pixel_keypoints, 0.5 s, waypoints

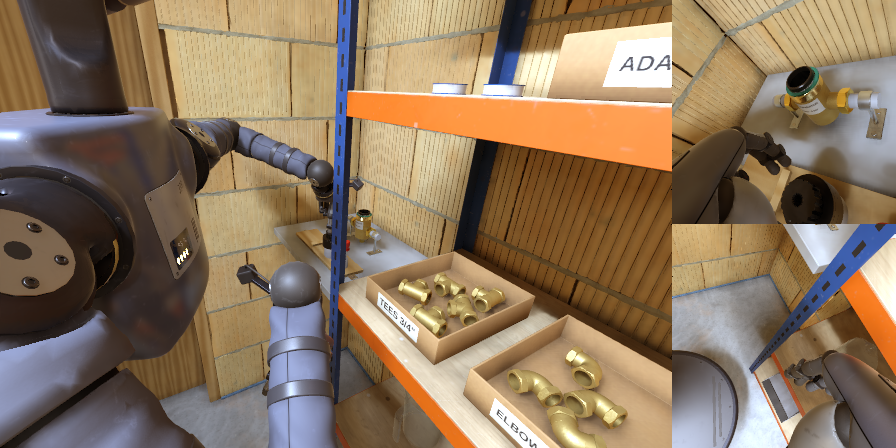R -86 268 558, -31 94 13, 42 2 91, 96, tips 15 -12 123, 21 106 124, 4 106 125, -13 107 122, -28 104 102. L -9 4 1002, -4 92 40, -23 38 -90, 63, tips 15 -8 125, 24 -85 125, 7 -86 126, -10 -41 66, -22 -39 60. Base. Camera 1374, 3 -92 -40

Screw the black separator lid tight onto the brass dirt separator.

R472630500 L497454506493513510499499501t500497499i500505500m500505499r500500500l500500500 B500500500
